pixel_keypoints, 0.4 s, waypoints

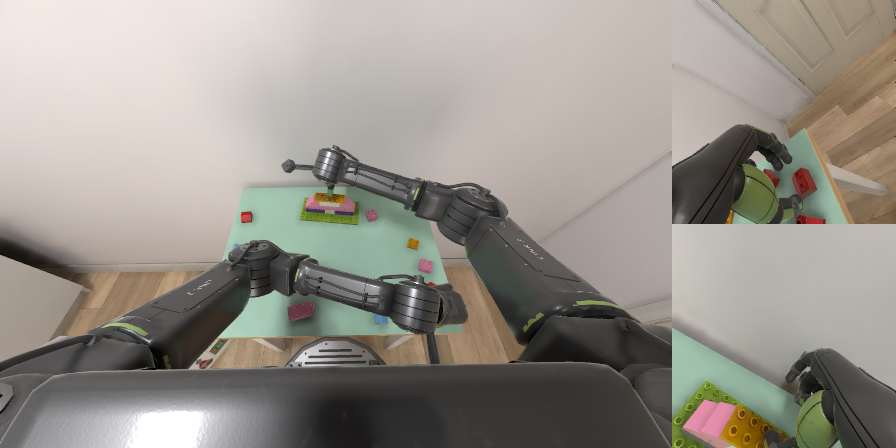R -16 -123 714, 2 49 87, 9 -87 49, 41, tips 15 8 116, 15 85 118, 6 43 74, -10 41 66, -22 40 59. L 220 211 515, -2 43 90, -99 9 -7, 37, tips 15 -21 125, 24 -73 125, 6 -73 125, -10 -40 66, -21 -39 59. Base. Head -1 55. Camera 1346, 0 -57 -82

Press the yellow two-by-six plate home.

R499395467500449476501428470t500504497i500497498m500500499r500500500l500500500 L621628501580638500607632501t500500500i500500500m500500499r500499499l500500500 B501500500 E499499
